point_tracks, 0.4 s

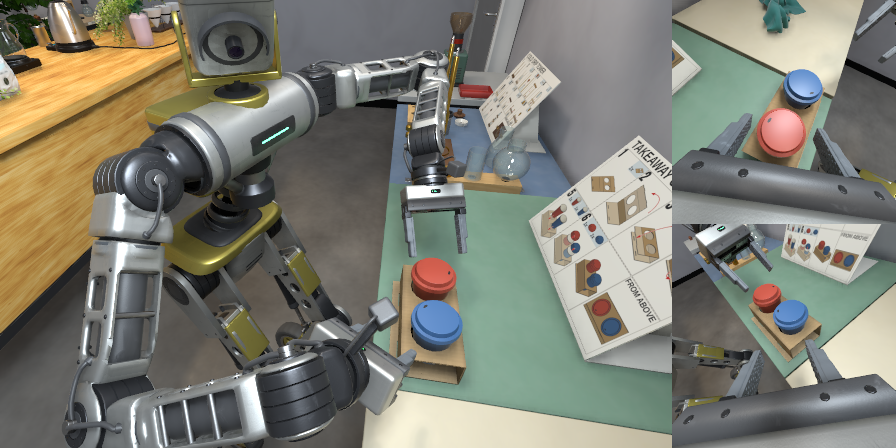R 71 168 505, 51 7 86, 77 40 -49, 58. L 192 47 685, 8 99 -11, -99 7 -8, 86. Base. Camera 612, 0 -78 -62
0: (343.8, 366.5, 0.402)
1: (363.3, 328.1, 0.525)
2: (410.5, 359.5, 0.486)
10: (429.7, 185.9, 0.698)
11: (409.0, 250.2, 0.680)
12: (463.4, 246.1, 0.689)
base: (0.000, 0.000, 0.000)

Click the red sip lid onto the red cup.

0: (343.8, 366.5, 0.403)
1: (363.3, 328.1, 0.525)
2: (410.5, 359.5, 0.486)
10: (434.2, 146.6, 0.704)
11: (413.7, 209.1, 0.687)
12: (467.5, 205.7, 0.696)
